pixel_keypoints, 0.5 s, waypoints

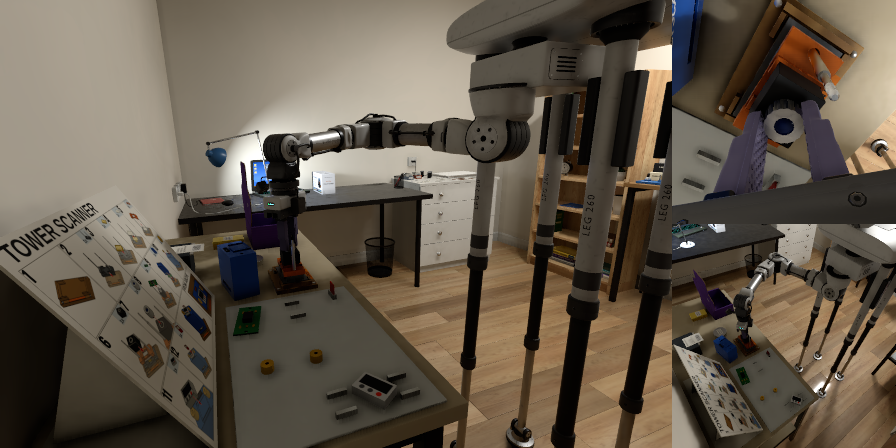R -114 47 827, 4 97 24, 44 -23 87, 27. Base. Camera 1160, -3 -97 -24

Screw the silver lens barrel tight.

R448455501445529515461526486 B500500500
